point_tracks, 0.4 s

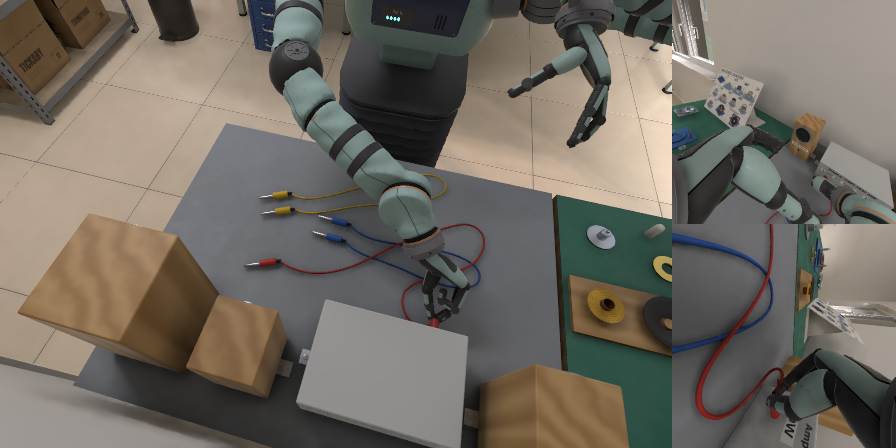R 167 152 601, -20 95 24, 97 23 -10, 0, tips 16 31 104, 14 46 104, 6 37 54. L 278 -146 483, -64 71 28, -66 -70 26, 81, tips 13 10 103, 18 -89 104, 3 -89 105. Base. Camera 635, 3 -51 -86
0: (456.5, 246.9, 0.572)
1: (430.1, 313.1, 0.602)
2: (442.1, 316.2, 0.600)
3: (0.016, 0.031, 0.104)
4: (0.014, 0.046, 0.104)
5: (0.006, 0.037, 0.054)
10: (622.9, 35.5, 0.449)
11: (514.5, 89.8, 0.496)
12: (576.1, 137.2, 0.469)
13: (0.013, 0.010, 0.103)
14: (0.018, -0.089, 0.104)
15: (0.003, -0.089, 0.105)
base: (0.000, 0.000, 0.000)

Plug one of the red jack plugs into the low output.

0: (456.2, 240.8, 0.570)
1: (424.8, 306.4, 0.601)
2: (446.6, 312.1, 0.597)
3: (0.012, 0.020, 0.105)
4: (0.012, 0.059, 0.106)
5: (0.005, 0.036, 0.062)
10: (623.2, 36.2, 0.449)
11: (514.6, 90.6, 0.495)
12: (576.3, 138.0, 0.469)
